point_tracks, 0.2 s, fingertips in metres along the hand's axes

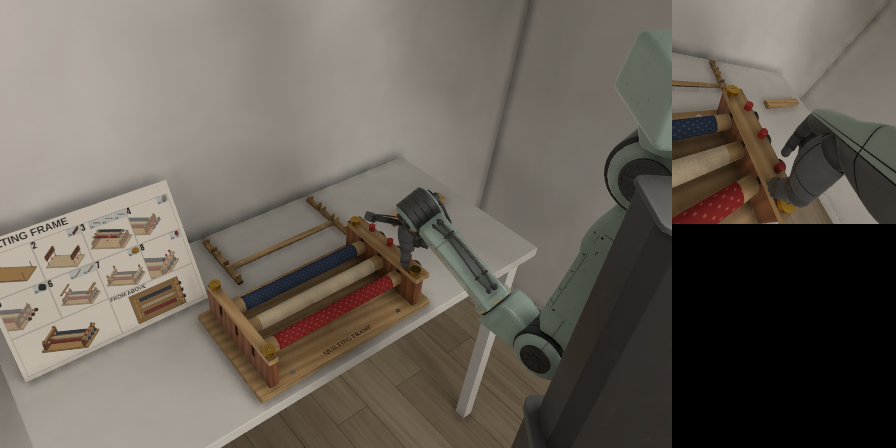R 172 70 1387, -5 77 64, 33 -59 73, 23, tips 20 27 148, 20 86 150, 8 52 87, -13 49 78. Base. Camera 1871, 4 -77 -63
0: (414.5, 213.3, 1.310)
1: (405.4, 258.5, 1.371)
2: (409.8, 247.0, 1.403)
3 thumb: (0.020, 0.027, 0.148)
4 index: (0.020, 0.086, 0.150)
5 middle: (0.008, 0.052, 0.087)
6 ring: (-0.013, 0.049, 0.078)
base: (0.000, 0.000, 0.000)

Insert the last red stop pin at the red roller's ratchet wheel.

0: (414.7, 212.3, 1.308)
1: (405.6, 257.6, 1.369)
2: (409.9, 246.0, 1.401)
3 thumb: (0.020, 0.026, 0.148)
4 index: (0.020, 0.085, 0.150)
5 middle: (0.008, 0.053, 0.089)
6 ring: (-0.013, 0.049, 0.079)
